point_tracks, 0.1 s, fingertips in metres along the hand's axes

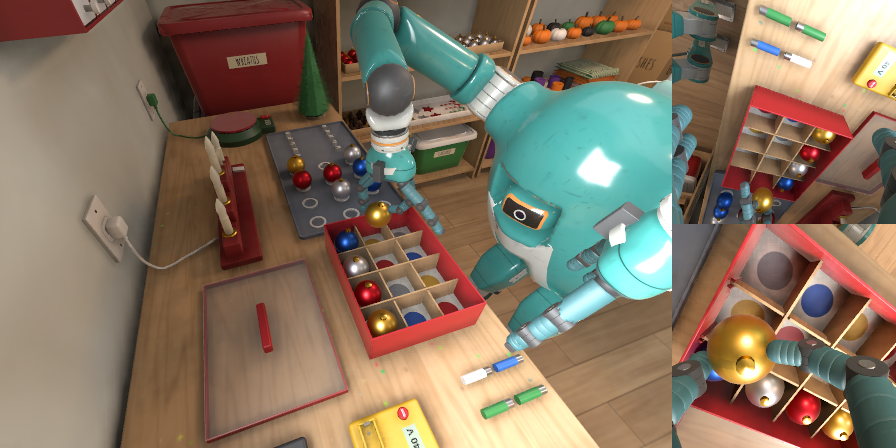R 107 -19 610, 12 75 65, 80 31 -51, 93, tips 0 -61 146, 12 -3 136, -12 102 129. L 248 87 350, -13 56 82, -80 43 -42, 126, tips 0 75 145, 12 -74 147, -12 -74 147. Base. Camera 534, -4 -72 -69
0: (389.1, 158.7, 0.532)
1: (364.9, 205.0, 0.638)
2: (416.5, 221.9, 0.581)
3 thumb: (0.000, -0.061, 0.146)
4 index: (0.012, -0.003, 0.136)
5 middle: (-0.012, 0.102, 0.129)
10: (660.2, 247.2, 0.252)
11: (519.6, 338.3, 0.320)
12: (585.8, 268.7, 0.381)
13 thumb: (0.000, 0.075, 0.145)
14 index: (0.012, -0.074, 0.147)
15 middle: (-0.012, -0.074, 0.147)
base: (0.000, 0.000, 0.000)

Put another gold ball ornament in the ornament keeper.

0: (387.9, 162.6, 0.538)
1: (367.7, 208.6, 0.641)
2: (411.8, 223.6, 0.591)
3 thumb: (0.000, -0.053, 0.147)
4 index: (0.012, -0.010, 0.132)
10: (660.0, 247.0, 0.252)
11: (519.4, 338.0, 0.320)
12: (585.6, 268.5, 0.381)
